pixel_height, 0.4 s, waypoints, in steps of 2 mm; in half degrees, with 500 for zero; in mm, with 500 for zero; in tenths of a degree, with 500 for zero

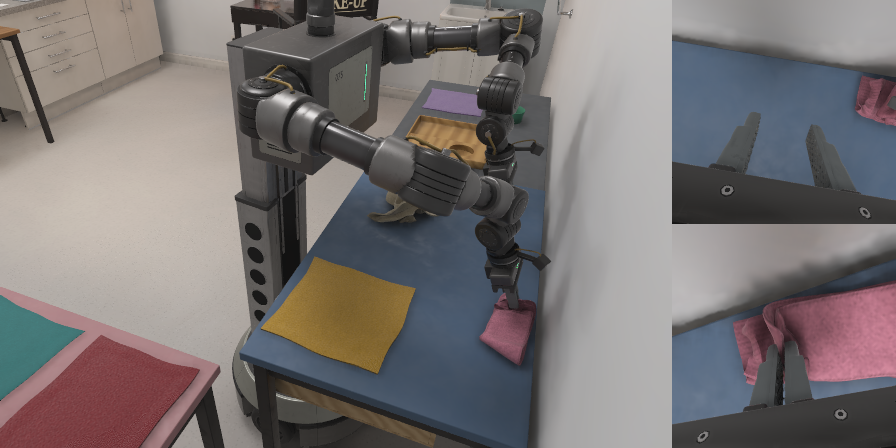R 433 804 812, 35 93 -11, -44 6 -90, 4. L 458 678 1035, 33 93 -18, -44 -1 -90, 46. Base. Camera 1668, 1 59 81, 100 -2 0

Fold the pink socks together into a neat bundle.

R513301429500500499530 L509203495 B500500500
